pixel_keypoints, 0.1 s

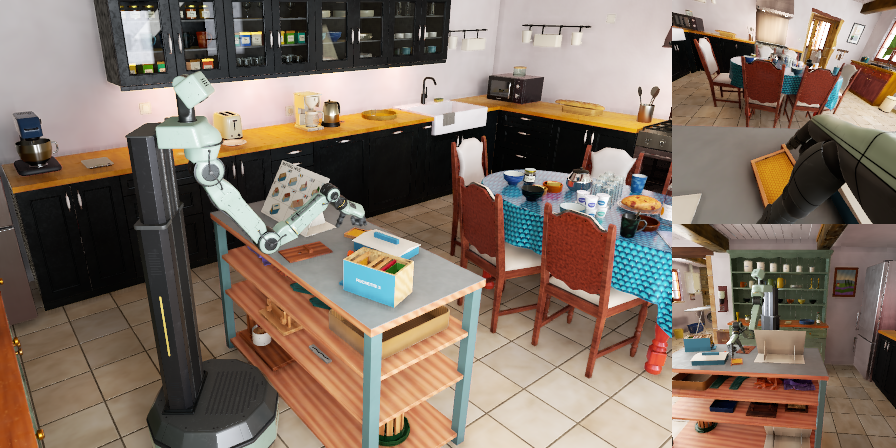R 76 -1 2442, -7 69 72, 98 -7 16, 79, tips 20 -11 148, 20 121 150, 8 53 89, -13 49 79. Base. Camera 1007, -1 -92 -39

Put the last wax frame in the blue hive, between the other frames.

R521470503508500496526495505t500500500i500502500m500500500r500500500 B500500500
